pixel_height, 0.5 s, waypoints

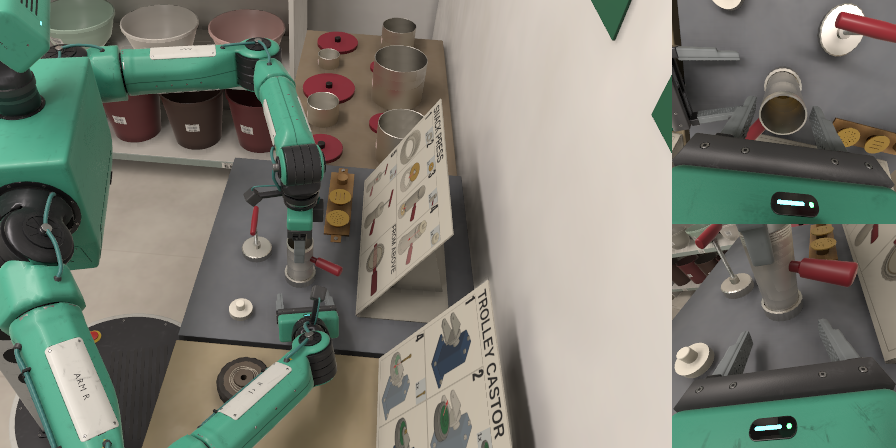R -27 953 724, -12 40 91, 99 1 13, 84. L -38 875 806, -1 100 1, -3 -1 100, 69. Camera 979, 3 71 70, 100 -4 0

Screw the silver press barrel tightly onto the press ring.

R303298025500500500499 L299242103501383500500
